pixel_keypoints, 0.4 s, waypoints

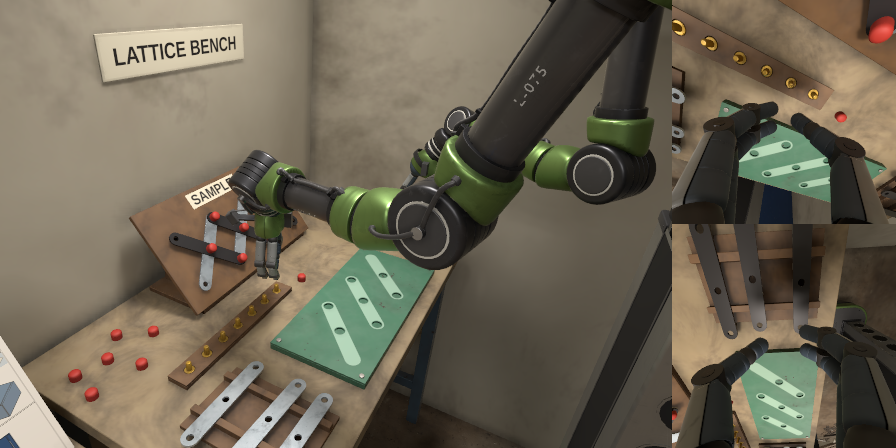R 223 -44 1153, -5 88 46, 90 24 -36, 34, tips 0 -26 145, 12 25 146, -12 25 146. L -131 90 913, -4 89 46, 13 -45 88, 14, tips 0 16 145, 12 -15 146, -12 -15 146. Base. Camera 613, 5 -88 -47

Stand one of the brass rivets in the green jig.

R590408496573470498596478495t500500500i500500500m500500500 L433487497438558500433574494t500499500i500500500m500500500 B496462490
